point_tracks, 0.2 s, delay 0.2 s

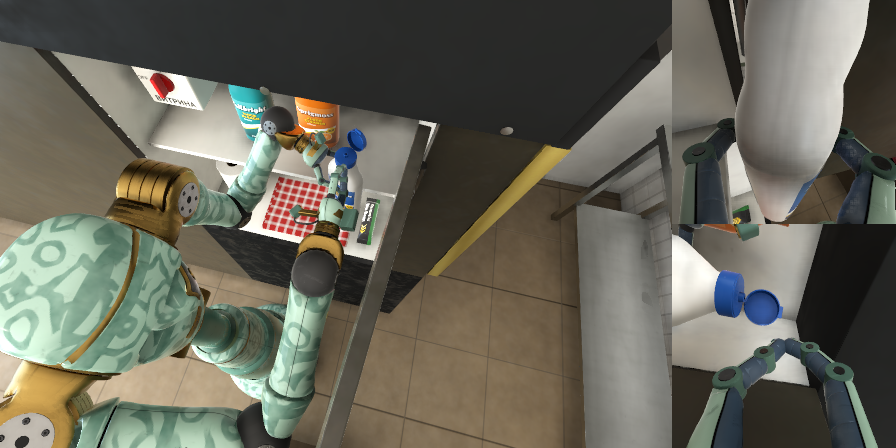R 12 -84 541, 24 -90 37, -28 -43 -86, 0, tips 0 -3 97, 0 4 97. L 18 -94 683, 78 62 5, -57 75 -32, 39, tips 0 29 96, 0 -21 96. Camera 2009, -1 -40 -92
0: (323.6, 238.8, 0.496)
1: (343.9, 174.0, 0.549)
2: (340.7, 167.0, 0.532)
3: (0.000, -0.003, 0.097)
4: (0.000, 0.004, 0.097)
10: (297.2, 139.2, 0.677)
11: (335.6, 187.0, 0.674)
12: (352.1, 166.3, 0.693)
13: (0.000, 0.029, 0.096)
14: (0.000, -0.021, 0.096)

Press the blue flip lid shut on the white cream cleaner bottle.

0: (323.5, 238.9, 0.496)
1: (343.9, 174.1, 0.549)
2: (340.7, 167.1, 0.532)
3: (0.000, 0.001, 0.094)
4: (0.000, -0.003, 0.094)
10: (285.6, 144.9, 0.670)
11: (320.0, 195.3, 0.665)
12: (335.5, 180.8, 0.678)
13: (0.000, -0.005, 0.082)
14: (0.000, 0.021, 0.066)
